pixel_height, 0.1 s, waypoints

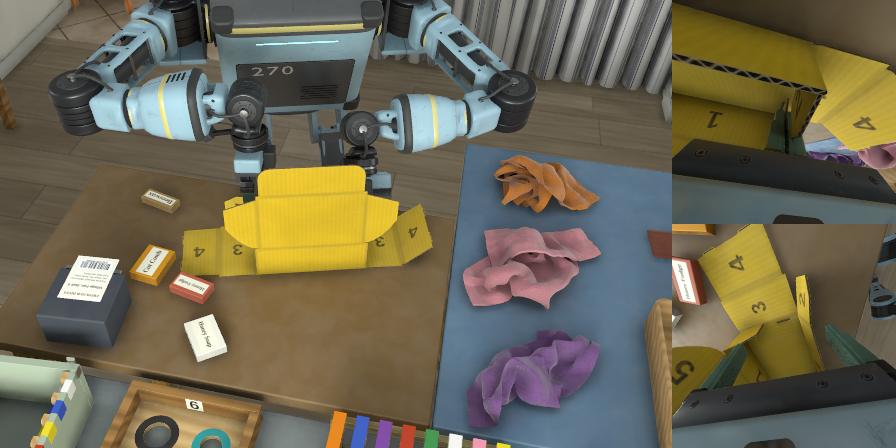R -135 939 1029, 3 99 -13, 4 13 99, 110. L 77 996 989, 6 82 -57, 99 0 11, 2. Camera 1033, 2 70 72, 100 -2 0

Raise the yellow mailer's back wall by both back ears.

R254207079 L362235036502500501498
